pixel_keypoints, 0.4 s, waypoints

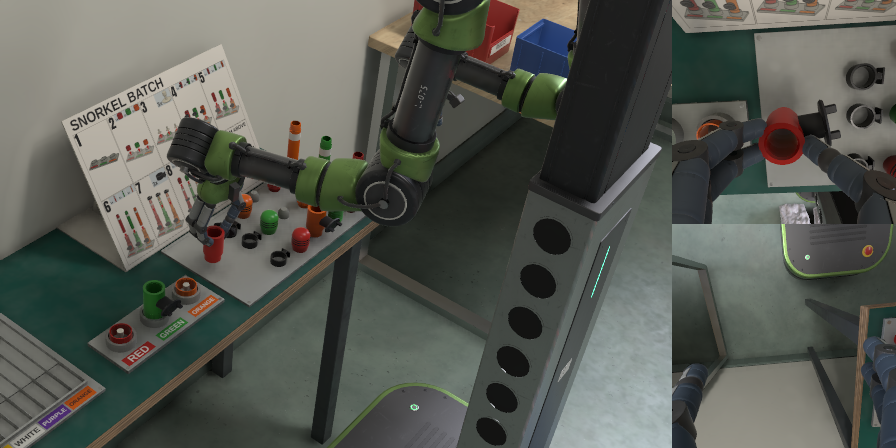R 179 -194 2059, -10 78 61, -59 44 -67, 126, tips 0 -75 146, 12 74 147, -12 74 147. L -222 13 1778, -17 75 64, 70 -37 62, 28, tips 0 23 144, 12 -22 147, -12 -22 146. Base. Camera 1984, 10 -78 -62

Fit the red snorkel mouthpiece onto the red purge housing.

R592290500m500500500 L385441460369508459352506466t500464480i500533485m500533485 B500500500
